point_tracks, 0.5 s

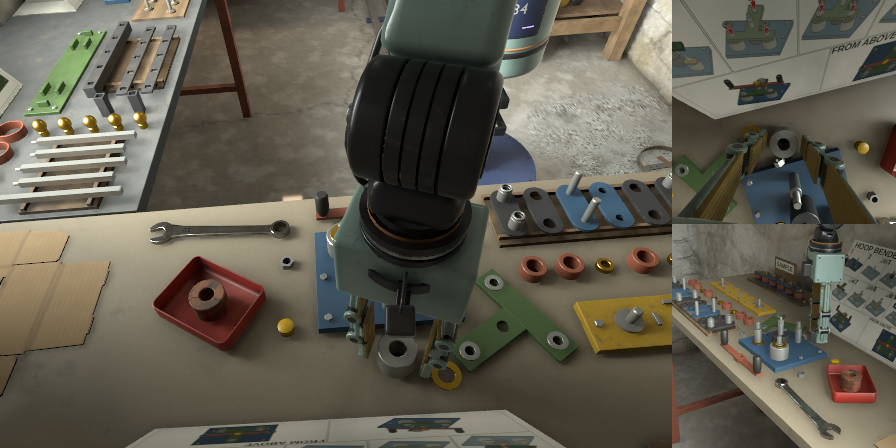R 76 154 557, 5 65 76, -94 -23 26, 66. Camera 562, -5 -65 -76
0: (402.5, 296.5, 0.466)
1: (430.5, 357.4, 0.546)
2: (363.4, 336.8, 0.568)

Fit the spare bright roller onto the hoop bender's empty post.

0: (402.5, 296.1, 0.466)
1: (414.8, 352.5, 0.551)
2: (378.0, 341.1, 0.563)
